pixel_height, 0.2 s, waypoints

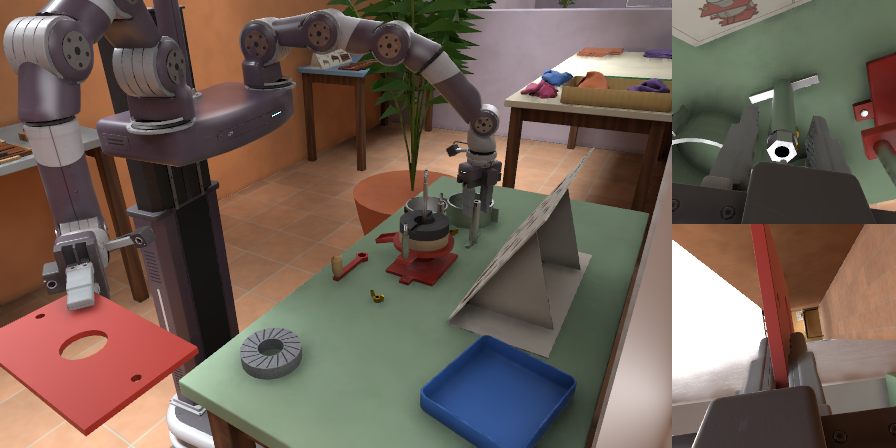R -321 343 489, 42 0 -91, -1 100 -1, 12. L 327 529 1118, -1 100 0, -90 0 -43, 42. Base. Camera 622, -2 44 90, 100 4 0

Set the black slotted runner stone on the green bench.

R082305281498500499488 L475179173499500499503 B500499500
